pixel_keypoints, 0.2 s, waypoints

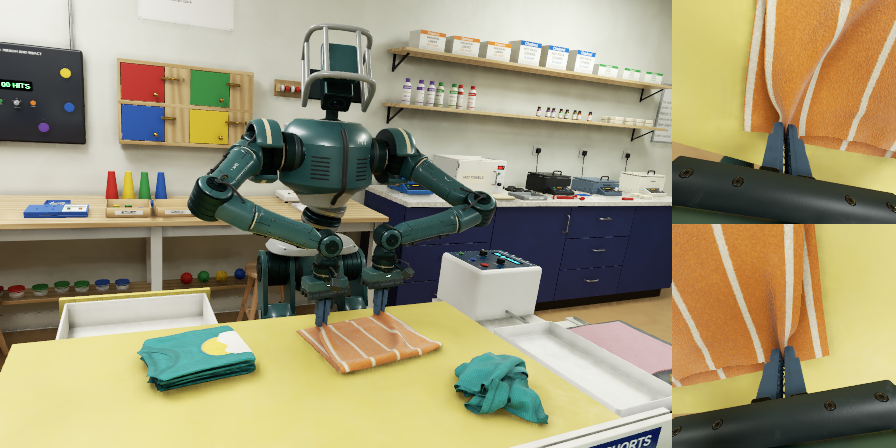R -38 249 1243, -9 97 24, -85 5 -52, 4. L 119 237 1344, -8 97 23, -86 4 -50, 4. Base. Camera 1368, 8 -97 -23

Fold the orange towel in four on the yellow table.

R487581502487646501481647504 L545568503538630504543628501
